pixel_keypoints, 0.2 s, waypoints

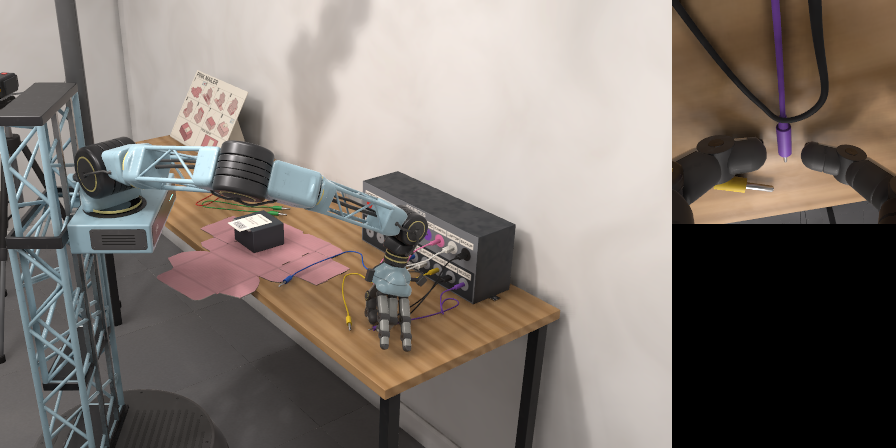R 102 260 2057, -25 93 28, 31 35 -88, 26, tips 0 -26 158, 30 124 157, 0 24 160, -30 124 157. Base. Camera 1112, 0 -91 -42

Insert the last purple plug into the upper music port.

R552587500537646499542656502t500500500i500500500m500499500r500500500 B500500500
